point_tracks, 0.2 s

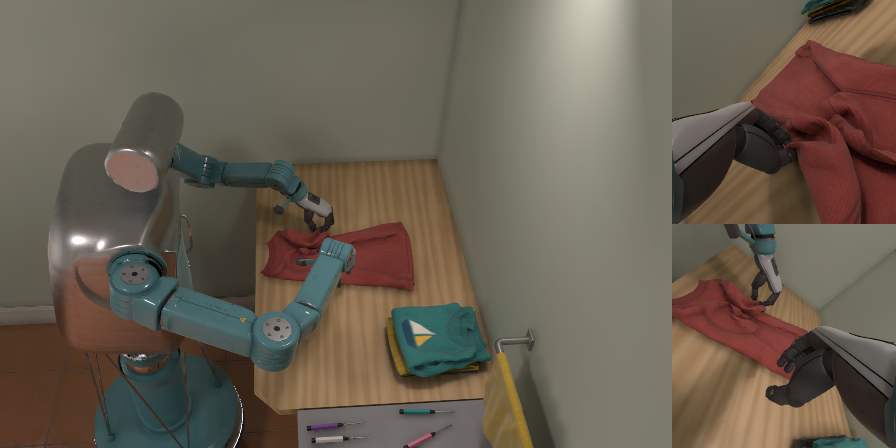R 14 134 1760, -2 70 71, 31 -67 67, 34, tips 15 22 125, 21 71 125, 4 71 125. L -52 19 1998, -2 71 70, -100 -2 0, 0, tips 16 -42 122, 21 -55 125, 4 -54 123. Base. Camera 2220, 2 -71 -71
0: (341.6, 243.2, 1.675)
1: (337.4, 282.6, 1.742)
2: (343.6, 267.5, 1.778)
3: (0.015, 0.022, 0.125)
4: (0.021, 0.071, 0.125)
5: (0.004, 0.071, 0.125)
10: (317.3, 199.3, 1.914)
11: (314.0, 229.3, 1.998)
12: (320.8, 229.5, 1.998)
13: (0.016, -0.042, 0.122)
14: (0.021, -0.055, 0.125)
15: (0.004, -0.054, 0.123)
base: (0.000, 0.000, 0.000)

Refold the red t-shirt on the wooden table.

0: (341.5, 243.2, 1.675)
1: (337.4, 282.6, 1.742)
2: (343.6, 267.5, 1.778)
3: (0.015, 0.023, 0.125)
10: (317.1, 195.3, 1.913)
11: (313.8, 225.5, 1.998)
12: (320.6, 225.6, 1.998)
13: (0.017, -0.054, 0.117)
14: (0.020, -0.043, 0.121)
15: (0.004, -0.052, 0.122)
